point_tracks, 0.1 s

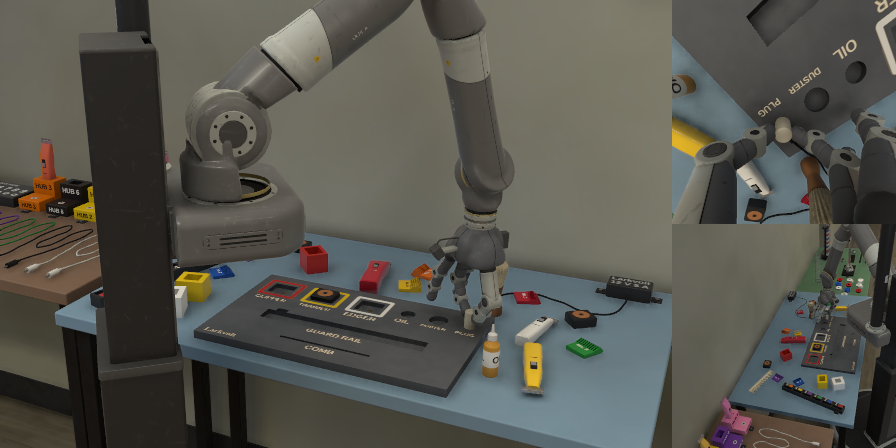R 257 163 1579, -2 93 37, -42 -34 84, 17, tips 0 -22 174, 30 96 176, 0 18 176, -30 95 176. Base. Camera 732, 0 -94 -33
0: (475.9, 251.0, 1.535)
1: (476.0, 313.2, 1.563)
2: (465.3, 304.9, 1.594)
3: (0.000, -0.022, 0.174)
4: (0.030, 0.096, 0.176)
5: (0.000, 0.018, 0.176)
6: (-0.030, 0.095, 0.176)
base: (0.000, 0.000, 0.000)

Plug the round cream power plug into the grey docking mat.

0: (475.2, 255.7, 1.537)
1: (473.1, 316.0, 1.572)
2: (466.7, 311.0, 1.591)
3: (0.000, 0.003, 0.164)
4: (0.030, 0.096, 0.175)
5: (0.000, -0.020, 0.156)
6: (-0.030, 0.095, 0.177)
